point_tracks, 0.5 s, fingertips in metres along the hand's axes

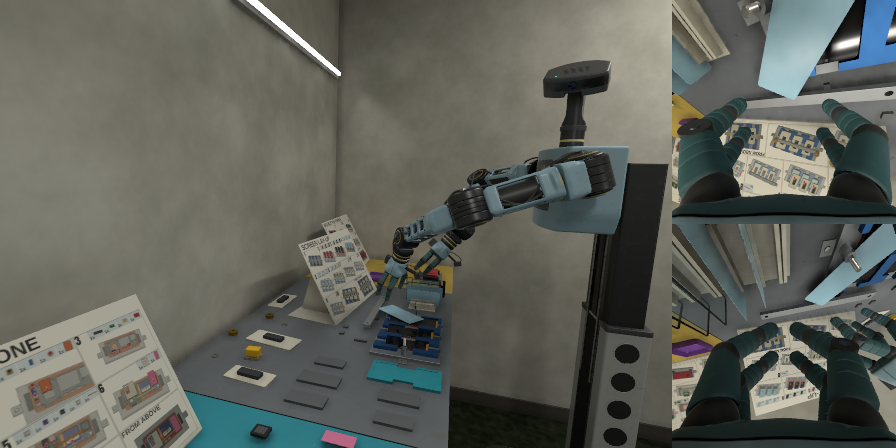R 328 177 1402, -67 72 16, -33 -9 -94, 11, tips 19 -14 131, 19 13 131, -19 14 131, -19 -14 131. L 193 231 1302, -18 84 50, -60 31 -74, 78, tips 18 47 131, 19 -47 131, -19 -47 131, -19 47 131. Base. Camera 521, 2 -99 -15
0: (442.5, 246.8, 1.382)
1: (420.6, 268.9, 1.416)
2: (419.7, 269.1, 1.387)
3 thumb: (0.019, -0.014, 0.131)
4 index: (0.019, 0.013, 0.131)
5 middle: (-0.019, 0.014, 0.131)
6 ring: (-0.019, -0.014, 0.131)
10: (397.9, 261.0, 1.242)
11: (382.0, 293.7, 1.266)
12: (395.5, 281.7, 1.338)
13 thumb: (0.018, 0.047, 0.131)
14 index: (0.019, -0.047, 0.131)
15 middle: (-0.019, -0.047, 0.131)
16 ring: (-0.019, 0.047, 0.131)
base: (0.000, 0.000, 0.000)

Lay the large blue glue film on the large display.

0: (442.3, 246.8, 1.383)
1: (420.5, 269.0, 1.417)
2: (419.6, 269.2, 1.388)
10: (398.5, 272.2, 1.283)
11: (377.9, 300.7, 1.311)
12: (397.7, 295.4, 1.367)
13 thumb: (0.018, 0.048, 0.131)
15 middle: (-0.019, -0.048, 0.131)
